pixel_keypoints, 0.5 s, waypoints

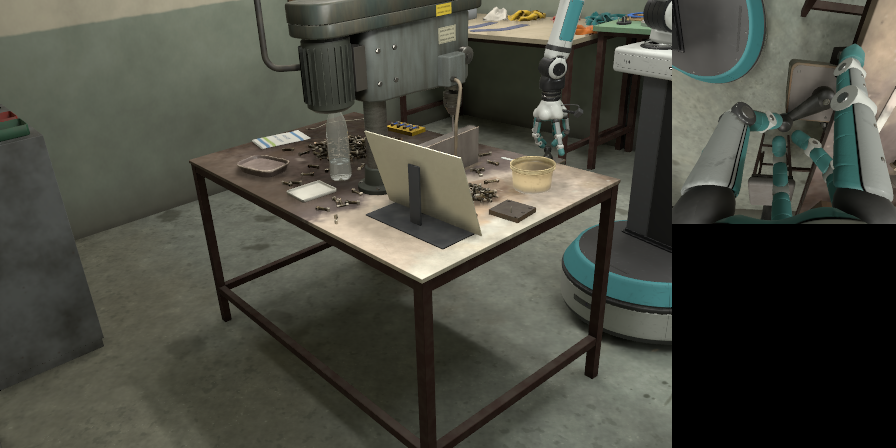R 706 -267 2070, 9 90 42, -98 -1 22, 23, tips 0 -17 143, 94 -31 144, 7 19 145, -17 12 146, -97 -31 141. Base. Camera 728, -9 -90 -42

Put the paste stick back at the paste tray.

R713313494719366493702367494t500496503i518495487m505499501r503505501l485495489 B500500500
